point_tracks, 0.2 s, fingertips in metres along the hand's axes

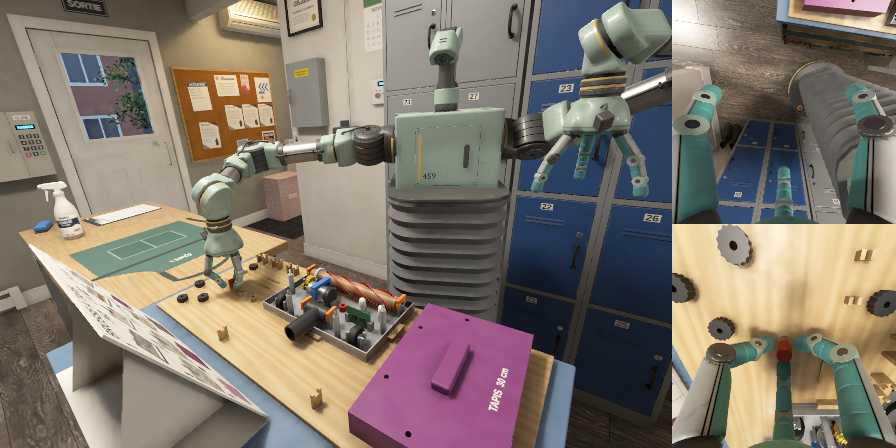R -279 153 833, 8 94 34, 93 -19 31, 27, tips 0 -21 146, 18 11 146, -19 10 146. L 460 -76 578, 8 94 34, -100 6 6, 142, tips 0 82 147, 71 -41 147, -71 -41 147. Base. Camera 445, -7 -94 -34
0: (221.8, 238.8, 0.792)
1: (221.6, 282.2, 0.826)
2: (239.7, 278.0, 0.840)
3 thumb: (0.000, -0.021, 0.146)
4 index: (0.018, 0.011, 0.146)
5 middle: (-0.019, 0.010, 0.146)
10: (595.7, 113.6, 0.538)
11: (537.2, 184.7, 0.583)
12: (628.3, 178.9, 0.574)
13 thumb: (0.000, 0.082, 0.147)
14 index: (0.071, -0.041, 0.147)
15 middle: (-0.071, -0.041, 0.147)
base: (0.000, 0.000, 0.000)

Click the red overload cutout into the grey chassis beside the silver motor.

0: (221.9, 239.1, 0.792)
1: (222.4, 282.3, 0.827)
2: (239.0, 278.4, 0.840)
3 thumb: (0.000, -0.017, 0.146)
4 index: (0.015, 0.009, 0.146)
5 middle: (-0.016, 0.009, 0.146)
10: (595.8, 113.6, 0.538)
11: (537.3, 184.7, 0.583)
12: (628.3, 178.9, 0.574)
